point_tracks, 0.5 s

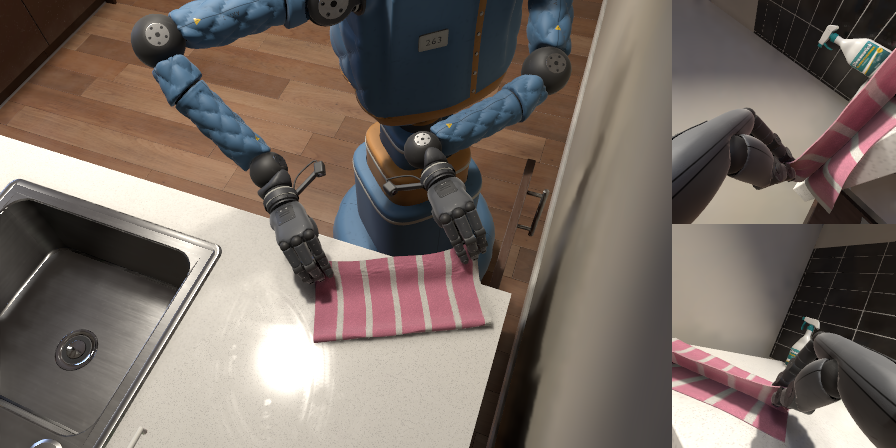R -21 82 996, 47 86 20, 0 23 -97, 0, tips 16 37 125, 24 50 125, 6 49 124, -13 48 121. L 229 52 993, 42 90 9, 2 -11 99, 0, tips 16 -39 125, 24 -51 125, 6 -50 126, -13 -47 121. Camera 1817, -8 -56 -82
0: (290.3, 210.8, 0.972)
1: (323.1, 267.8, 1.006)
2: (322.9, 271.2, 0.986)
3: (0.016, 0.037, 0.125)
4: (0.024, 0.050, 0.125)
5: (0.006, 0.049, 0.124)
6: (-0.013, 0.048, 0.121)
10: (437.7, 190.6, 0.982)
11: (463.7, 251.5, 1.003)
12: (466.0, 253.4, 0.983)
13: (0.016, -0.039, 0.125)
14: (0.024, -0.051, 0.125)
15: (0.006, -0.050, 0.126)
16: (-0.013, -0.047, 0.121)

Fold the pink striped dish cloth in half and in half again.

0: (294.3, 210.3, 0.986)
1: (326.5, 266.7, 1.019)
2: (326.3, 270.0, 1.000)
3: (0.018, 0.054, 0.120)
4: (0.023, 0.042, 0.122)
5: (0.006, 0.046, 0.123)
10: (439.7, 190.7, 0.994)
11: (465.3, 250.9, 1.015)
12: (467.7, 252.7, 0.995)
13: (0.018, -0.055, 0.119)
14: (0.023, -0.042, 0.122)
15: (0.006, -0.044, 0.122)
16: (-0.013, -0.048, 0.121)
